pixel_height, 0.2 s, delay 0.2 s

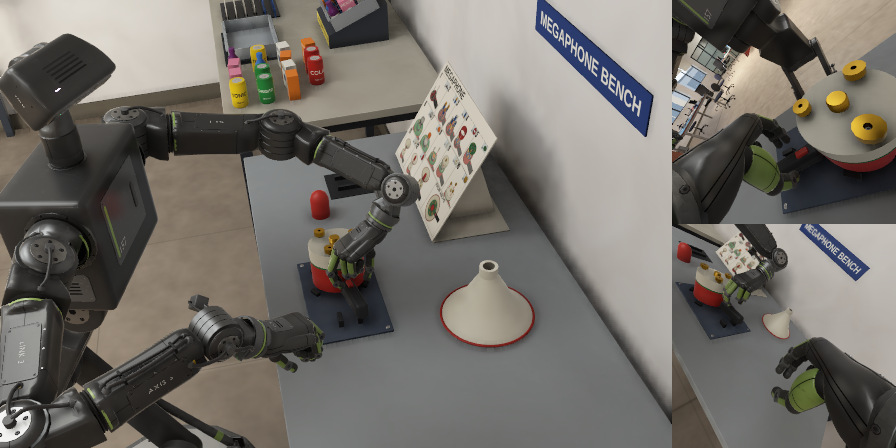R -142 961 929, 16 98 14, 77 -21 61, 19, tips 15 30 124, 24 64 125, 6 64 125, -10 40 66, -21 39 59. L -54 1075 1265, -3 99 -11, 95 6 32, 44, tips 15 -17 124, 24 -76 125, 6 -77 125, -10 -40 66, -21 -39 60. Base. Camera 1163, -5 59 80, 100 8 0

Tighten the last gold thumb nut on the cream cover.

R300358202500500500501t500500500m500500500r500500500l501500499 L352281080500500498499t500500500i500500500m500500500r500500500l500500500 B500500500
